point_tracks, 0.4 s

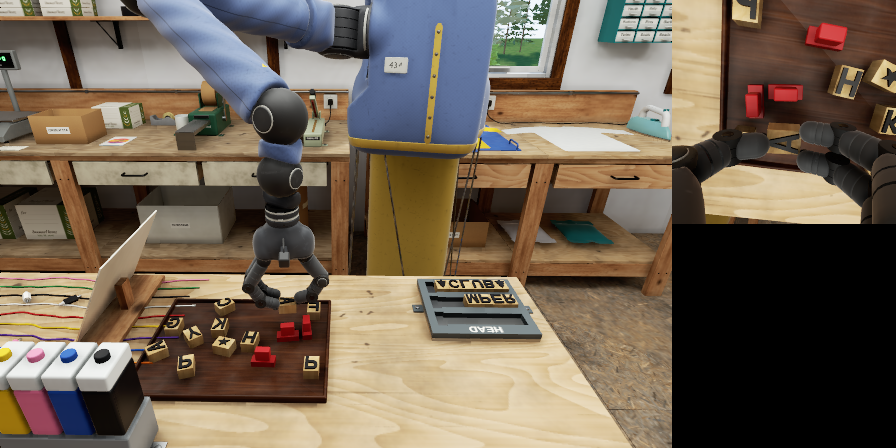R -96 153 807, -1 90 45, -100 2 -6, 26, tips 0 -25 159, 15 24 161, -15 24 160. Base. Camera 554, 0 -90 -44
0: (283.3, 247.7, 0.754)
1: (298.1, 300.3, 0.809)
2: (274.5, 301.1, 0.806)
3: (0.000, -0.025, 0.159)
4: (0.015, 0.024, 0.161)
5: (-0.015, 0.024, 0.160)
base: (0.000, 0.000, 0.000)

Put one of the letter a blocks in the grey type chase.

0: (298.5, 236.9, 0.749)
1: (308.6, 291.5, 0.801)
2: (293.0, 290.2, 0.805)
3: (0.000, -0.020, 0.156)
4: (0.015, 0.019, 0.159)
5: (-0.015, 0.019, 0.158)
